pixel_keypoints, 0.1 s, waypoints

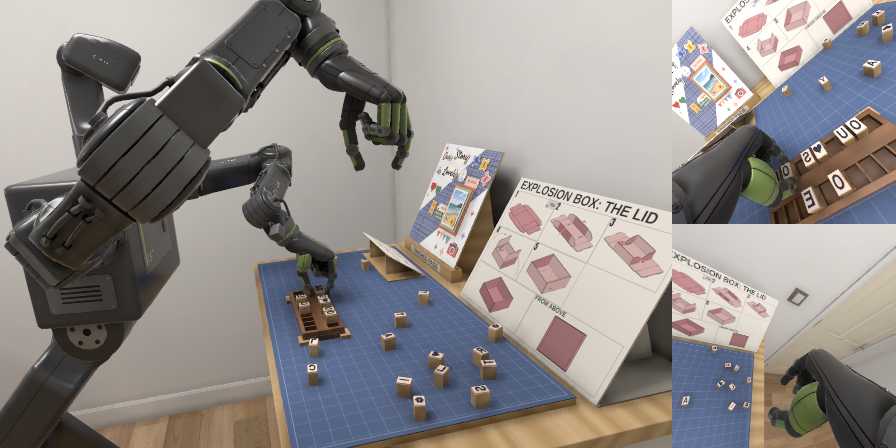R 56 -85 620, 6 96 26, 96 1 -27, 21, tips 15 22 124, 16 72 125, 6 44 74, -10 40 66, -22 39 60. L -36 146 1032, 7 96 27, -97 13 -20, 9, tips 15 -30 124, 16 -63 125, 7 -44 66, -10 -42 58, -22 -41 53. Base. Camera 456, -7 -96 -26

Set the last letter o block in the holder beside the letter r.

R536263501527403499554403501t500500500i500500500m500500500r500500500l500500500 L478521501479599501487597500t500496499i500504499m500500500r500500500l500500500 B500500500
